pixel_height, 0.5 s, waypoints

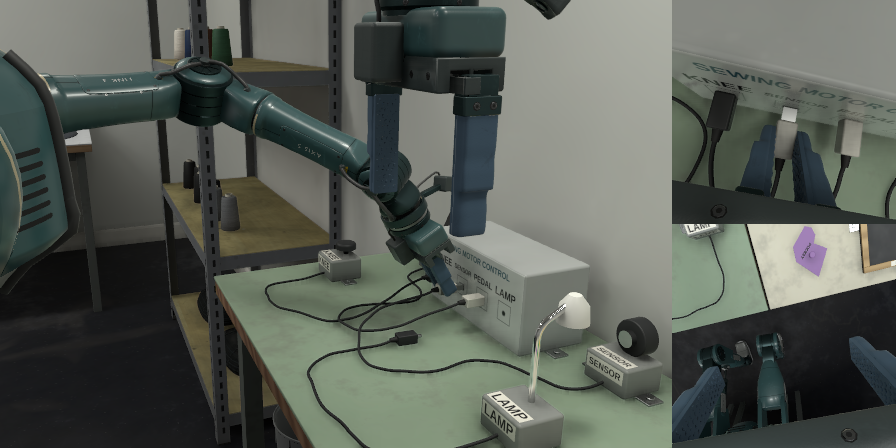R 58 106 433, 0 100 0, 36 0 -93, 110. L 166 371 929, 47 86 18, 36 0 -93, 16. Base. Camera 430, 0 28 96, 100 0 0

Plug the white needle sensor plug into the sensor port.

L452281060501500498484
